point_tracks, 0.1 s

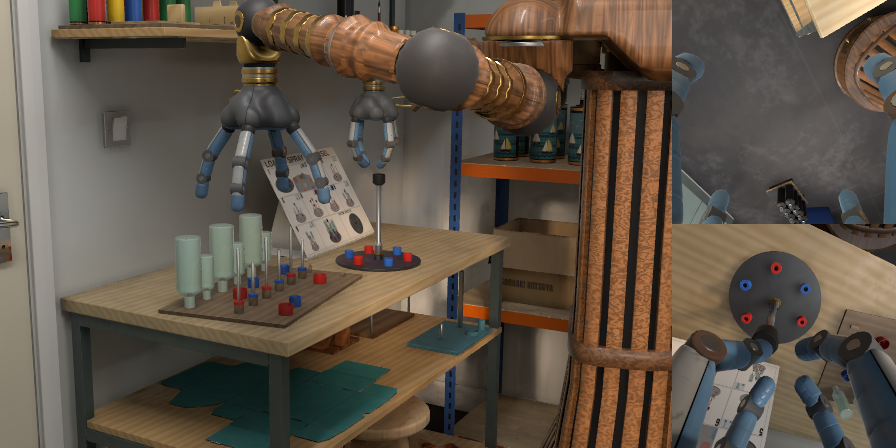R 97 -166 2314, 0 98 19, -82 10 -57, 39, tips 0 -30 179, 30 -1 178, 1 29 179, -28 1 178. L -127 -55 1507, 0 98 18, 27 -18 95, 195, tips 0 110 179, 110 0 179, 0 -110 179, -110 0 179. Base. Camera 1357, 0 -98 -18
0: (372.6, 113.6, 2.292)
1: (381.1, 159.0, 2.331)
2: (363.1, 160.4, 2.297)
3: (0.000, -0.030, 0.179)
4: (0.030, -0.001, 0.178)
5: (0.001, 0.029, 0.179)
6: (-0.028, 0.001, 0.178)
10: (259.5, 119.8, 1.485)
11: (281.5, 182.3, 1.609)
12: (236.9, 200.2, 1.405)
13: (0.000, 0.110, 0.179)
14: (0.110, 0.000, 0.179)
15: (0.000, -0.110, 0.179)
16: (-0.110, 0.000, 0.179)
base: (0.000, 0.000, 0.000)

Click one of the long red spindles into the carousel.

0: (362.2, 115.5, 2.259)
1: (372.6, 161.4, 2.302)
2: (350.8, 163.3, 2.261)
3: (0.000, -0.035, 0.178)
4: (0.036, 0.000, 0.178)
5: (0.000, 0.036, 0.179)
6: (-0.035, 0.001, 0.178)
10: (259.3, 119.9, 1.485)
11: (281.3, 182.3, 1.609)
12: (236.6, 200.3, 1.405)
